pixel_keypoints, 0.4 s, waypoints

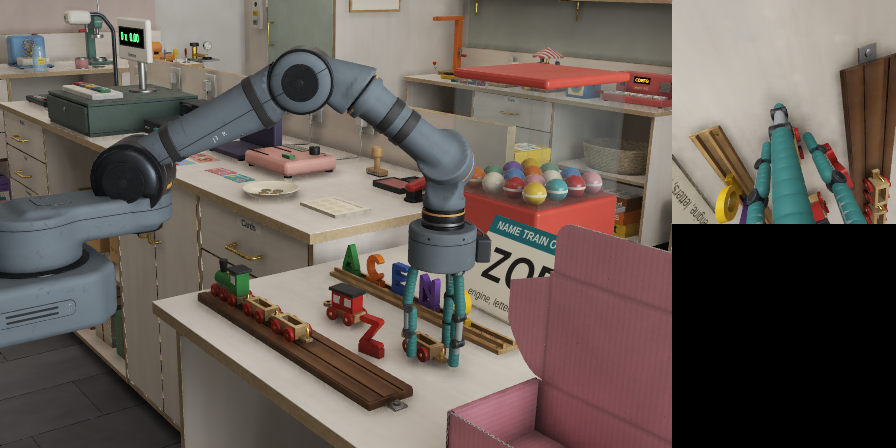R 156 192 1317, -1 96 28, -47 25 -85, 64. Base. Camera 572, 1 -96 -28

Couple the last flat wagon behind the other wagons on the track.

R603574500606673493592694508
